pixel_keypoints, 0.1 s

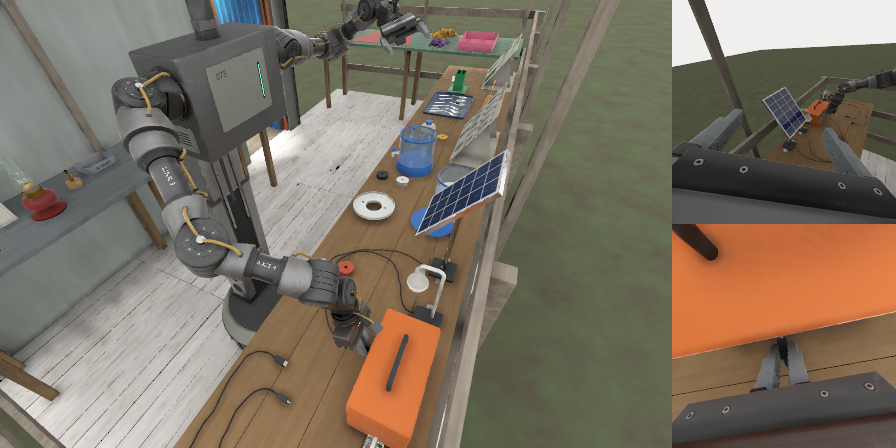R 72 315 809, 34 78 53, -44 63 -64, 12. L 229 -573 994, 21 79 -58, -92 36 14, 110. Camera 1635, -4 -73 -68

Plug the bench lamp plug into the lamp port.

R502617492522649500513675482 L558203501551241501590214500
